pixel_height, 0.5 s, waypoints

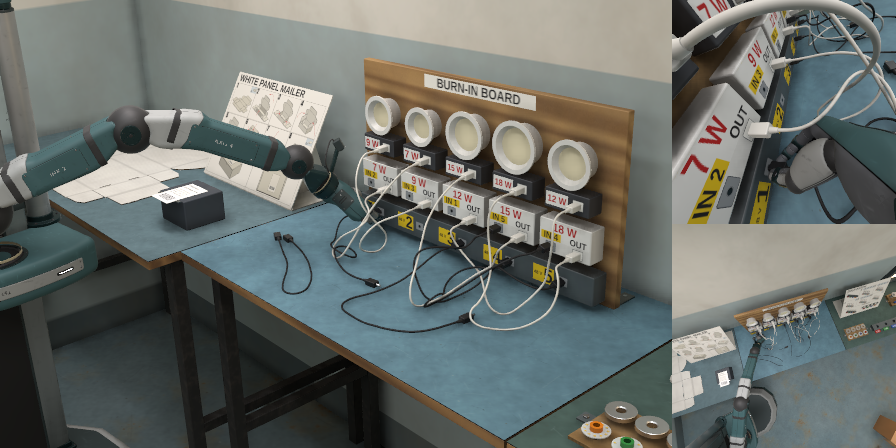R 49 754 1918, 46 51 72, 52 50 -69, 1, tips 16 36 124, 15 60 126, 6 45 63. Base. Camera 802, -2 38 93, 100 5 0

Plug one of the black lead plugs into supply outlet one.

R376208047500499499499t503531486i507469485m500500500 B500500500
